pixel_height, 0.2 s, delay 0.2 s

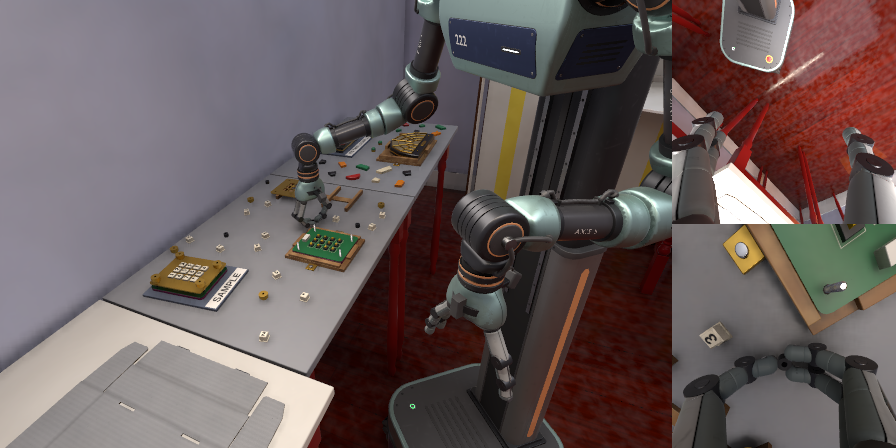R -103 621 1011, 0 100 0, -82 0 -57, 6, tips 0 -15 130, 12 9 131, -12 9 131. L 173 506 417, 0 100 0, 48 0 -88, 126, tips 0 75 145, 12 -74 147, -12 -74 147. Base. Camera 621, -3 53 85, 100 6 0

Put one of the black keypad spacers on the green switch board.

R312222000500500500494t500503498i500497498m500497498 L466353115 B500500500
